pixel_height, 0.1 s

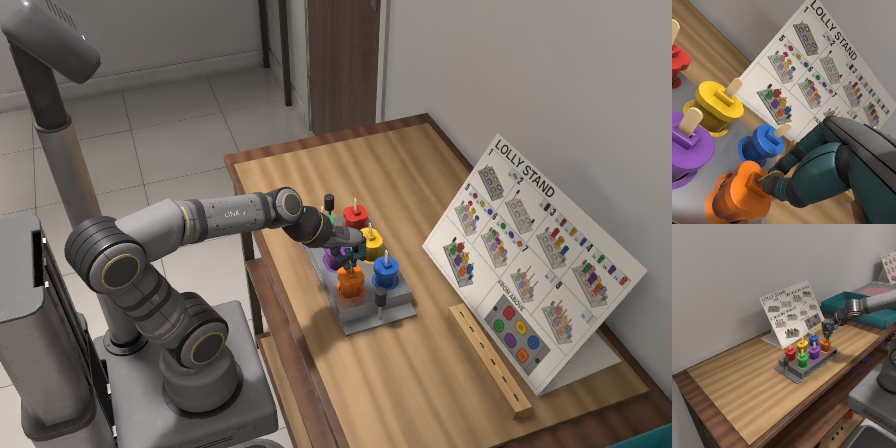R 26 914 895, 13 99 3, 98 -13 17, 0, tips 13 30 105, 15 43 105, 5 37 56. Base. Camera 1046, 0 67 74, 100 0 0

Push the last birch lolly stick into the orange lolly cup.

R351263132500500500506t501495500i499513501m500500501 B500500500
